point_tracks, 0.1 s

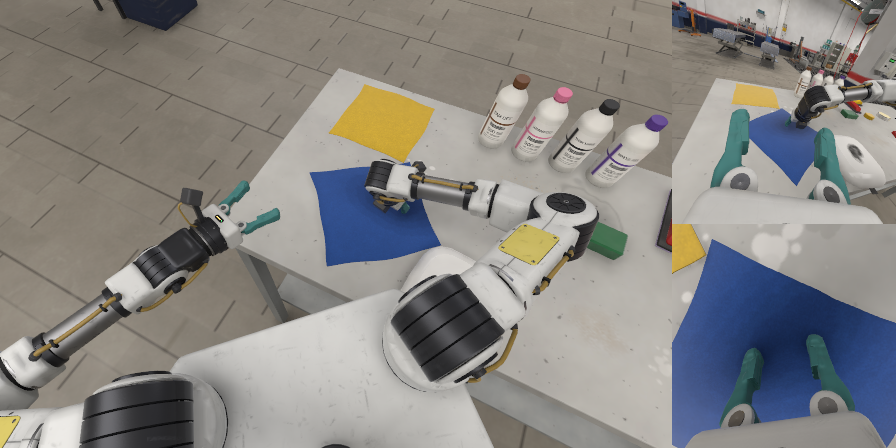R 148 -58 901, 27 17 95, 75 57 -32, 49. L -140 -41 640, 70 -59 41, 72 60 -36, 72. Camera 773, 0 -49 -87
0: (387.0, 187.6, 0.788)
1: (382.5, 192.9, 0.913)
2: (404.4, 207.9, 0.890)
10: (200.3, 240.8, 0.590)
11: (273.8, 215.5, 0.623)
12: (241.3, 186.2, 0.656)

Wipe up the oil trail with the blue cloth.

0: (369.0, 189.1, 0.788)
1: (366.0, 194.7, 0.913)
2: (387.9, 209.2, 0.891)
10: (200.3, 240.7, 0.590)
11: (273.7, 215.4, 0.623)
12: (241.3, 186.1, 0.656)
